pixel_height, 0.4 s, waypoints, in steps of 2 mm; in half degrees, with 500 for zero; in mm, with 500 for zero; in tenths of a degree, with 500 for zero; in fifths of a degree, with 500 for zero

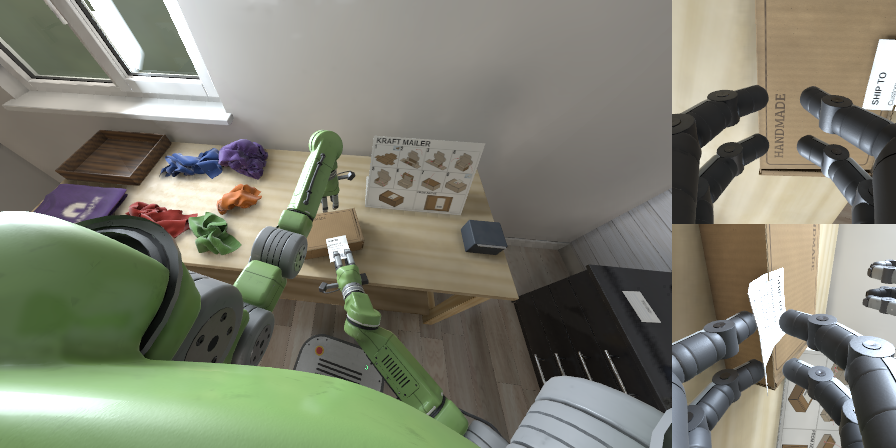R 17 692 314, -18 43 88, -9 -90 42, 13, tips 18 -24 147, 18 5 147, -18 6 147, -18 -22 146. L -27 645 500, 0 100 0, 20 0 -98, 19, tips 18 17 147, 18 -18 147, -18 -18 147, -18 17 147. Base. Head 17 57. Camera 1615, 0 84 54, 100 0 0

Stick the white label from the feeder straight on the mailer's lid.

R340255462500500500487t500534483i500460468m500460468r500545474 L327198494499500500501t500501500i500499501m500501500r500499500 B500500500
